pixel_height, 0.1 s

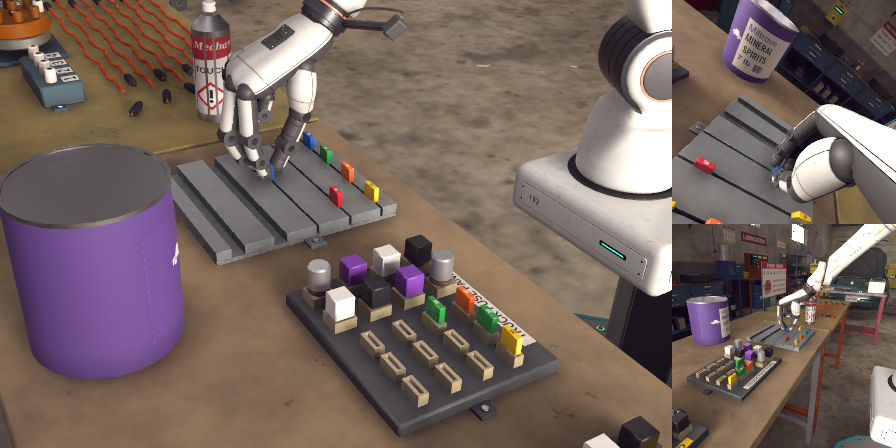R -81 507 995, -6 100 -2, -89 -6 -46, 2, tips 22 55 176, 34 77 178, 9 79 177, -14 57 91, -30 56 82. Base. Camera 532, 1 52 85, 100 -2 0

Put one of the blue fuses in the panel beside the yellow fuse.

R268159027500500500498t503527489i497486494m499488494r500500496l501501496
